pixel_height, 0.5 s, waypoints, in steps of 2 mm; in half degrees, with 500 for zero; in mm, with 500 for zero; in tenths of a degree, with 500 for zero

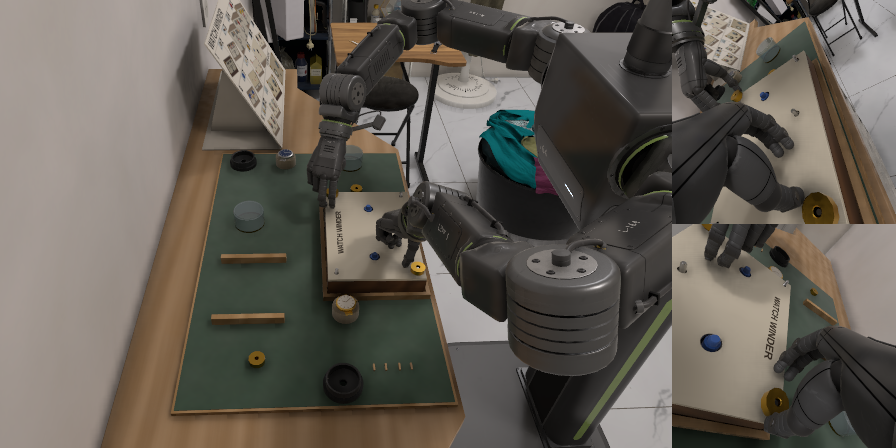R 11 652 813, 0 100 0, -29 0 -96, 39, tips 5 11 104, 21 61 105, 5 62 105, -9 34 56, -18 33 50. L 135 653 663, 1 100 0, 39 -1 -92, 36, tips 7 -13 104, 20 -62 105, 5 -62 105, -8 -34 55, -18 -32 50. Base. Camera 1539, 2 67 75, 100 -3 0

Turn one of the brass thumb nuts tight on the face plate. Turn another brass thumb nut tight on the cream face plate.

R320202444500500500493t512507500i500500500m500500500r500500500l500500500 L415260443500500500496t506496501i500499500m501499500r500500500l500500500 B499500500
